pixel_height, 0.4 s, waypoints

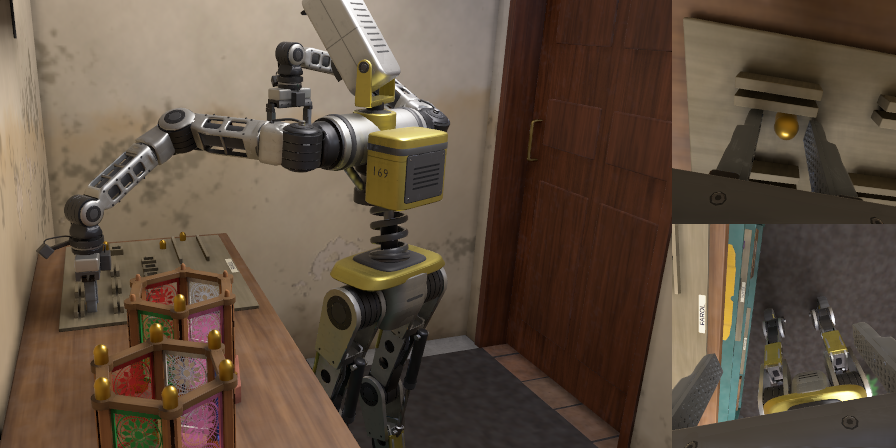R -117 302 1768, 0 100 0, 72 0 69, 110. L -513 608 1314, 0 100 0, -28 0 96, 36. Base. Camera 633, 1 30 95, 100 -3 0

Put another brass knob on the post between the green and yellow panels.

R288132331 L091301025500500500464 B500500500
